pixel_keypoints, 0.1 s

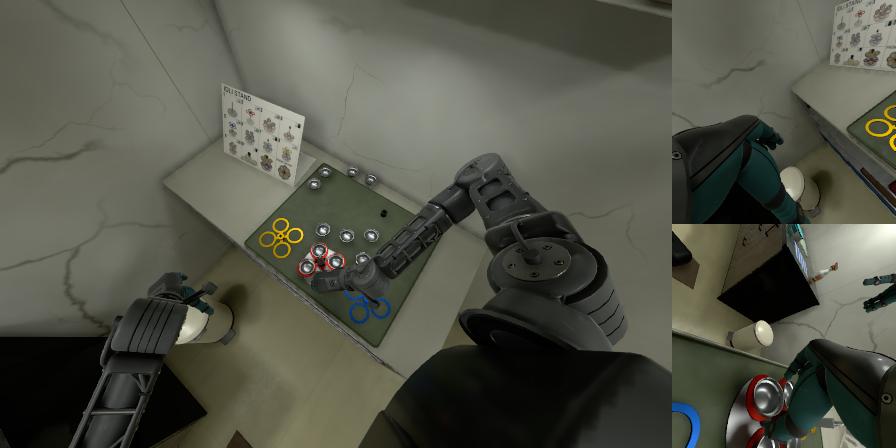R -34 179 742, -13 -2 99, -95 29 -12, 42, tips 15 8 124, 15 86 125, 6 44 74, -10 40 66. L -346 172 548, 0 45 89, 76 57 -29, 96, tips 15 12 123, 21 -106 124, 4 -106 125, -13 -107 122. Base. Camera 1673, 0 -45 -89

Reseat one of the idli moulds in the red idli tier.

R491596506497571505476583503t500499500i500500500m500500500r500501499 L325587500373628500346580500 B500500500
